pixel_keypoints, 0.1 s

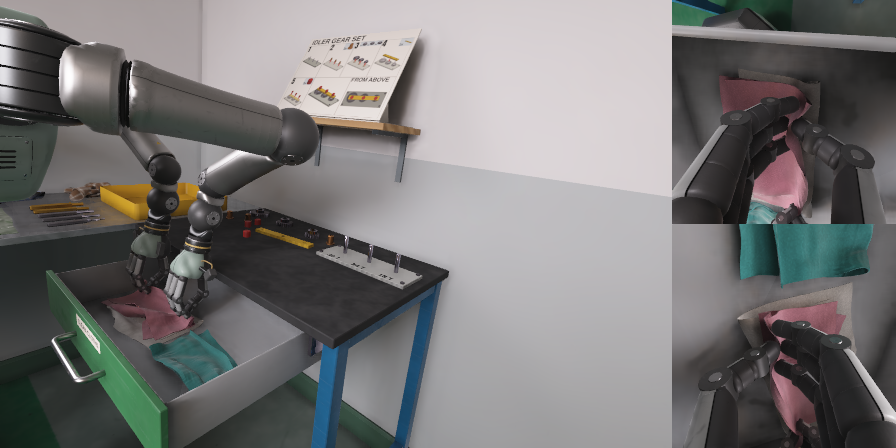R -367 203 827, -26 96 7, -59 -10 -80, 0, tips 0 -13 143, 23 -2 144, 0 4 148, -23 -5 144. L -510 163 915, -27 96 7, 60 11 79, 0, tips 0 16 143, 23 5 144, 0 -1 147, -23 5 144. Base. Camera 1153, 11 -96 -25

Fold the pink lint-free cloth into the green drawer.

R358554501353623506345625506t500507497i500501500m500491497r500499500 L318526499315589507304590500t500495498i500499500m500507498r500500500
